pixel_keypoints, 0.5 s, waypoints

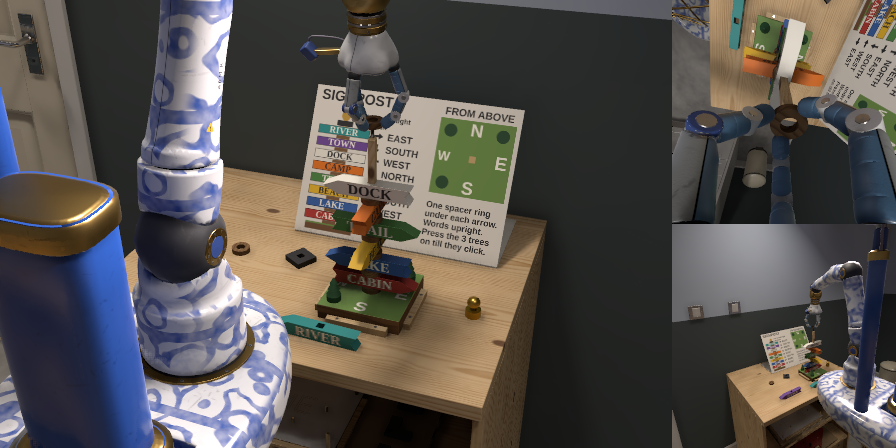R 54 -166 1353, 5 83 55, 59 -47 66, 29, tips 0 -19 144, 23 10 146, -22 9 145. Base. Camera 1666, -2 -86 -51

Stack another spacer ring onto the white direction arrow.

R527285514526392522538377513t500501500i489498496m511499497 B500500500
